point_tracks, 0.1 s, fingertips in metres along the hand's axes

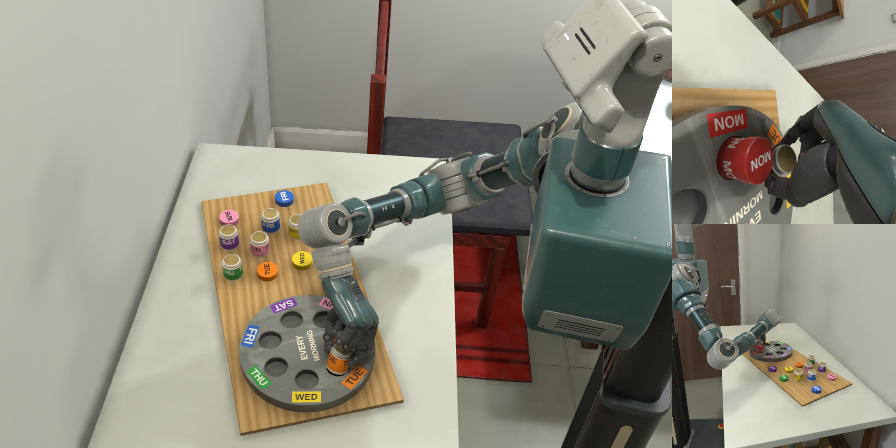R 11 221 1290, -32 90 30, 80 43 -43, 20, tips 15 21 124, 15 69 126, 7 44 64, -10 41 58, -21 40 52. Base. Camera 1110, 1 -72 -69
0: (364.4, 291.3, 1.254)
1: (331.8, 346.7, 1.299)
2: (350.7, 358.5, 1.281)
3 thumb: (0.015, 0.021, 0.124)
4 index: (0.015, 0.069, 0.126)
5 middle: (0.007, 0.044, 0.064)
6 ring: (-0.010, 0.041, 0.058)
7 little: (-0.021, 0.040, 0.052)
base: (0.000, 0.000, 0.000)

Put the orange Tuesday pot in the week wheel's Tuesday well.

0: (359.2, 291.0, 1.233)
1: (334.2, 346.6, 1.287)
2: (346.2, 354.1, 1.277)
3 thumb: (0.016, 0.031, 0.123)
4 index: (0.016, 0.060, 0.124)
5 middle: (0.007, 0.044, 0.063)
7 little: (-0.021, 0.041, 0.051)
